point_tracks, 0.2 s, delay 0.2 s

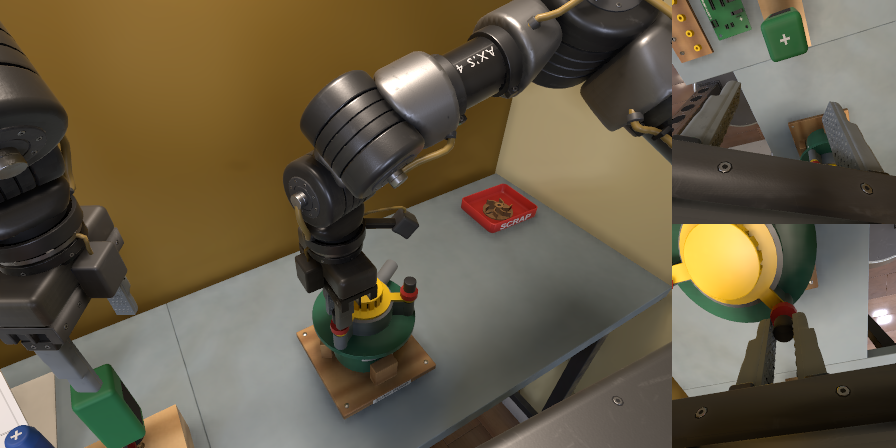R 4 116 564, 4 76 65, 47 56 -68, 17. L -219 110 409, 4 76 65, 3 -65 76, 74. Camera 1432, -4 -76 -65
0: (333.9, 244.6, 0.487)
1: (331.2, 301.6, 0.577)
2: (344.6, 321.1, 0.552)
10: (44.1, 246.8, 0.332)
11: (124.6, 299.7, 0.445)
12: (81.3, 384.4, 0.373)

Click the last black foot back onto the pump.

0: (333.9, 247.3, 0.489)
1: (334.2, 307.9, 0.574)
2: (341.5, 318.6, 0.560)
10: (44.5, 246.7, 0.332)
11: (124.8, 299.6, 0.445)
12: (81.4, 384.3, 0.373)
